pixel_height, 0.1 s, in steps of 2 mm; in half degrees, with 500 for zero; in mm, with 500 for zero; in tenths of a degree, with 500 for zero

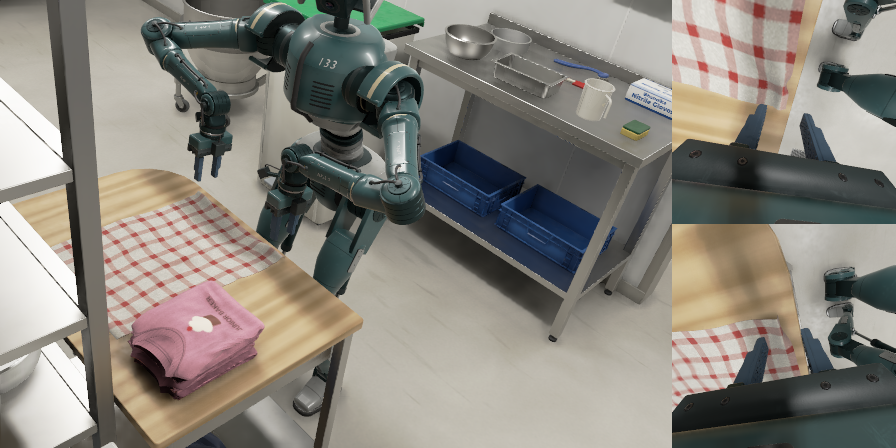R -211 1020 1586, -7 99 -8, 72 10 69, 44. L 12 1019 1363, -6 100 -6, 72 8 69, 45. Base. Camera 1892, 8 58 81, 99 -14 0

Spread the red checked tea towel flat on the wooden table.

R205172438500500500500 L282230438500500500500
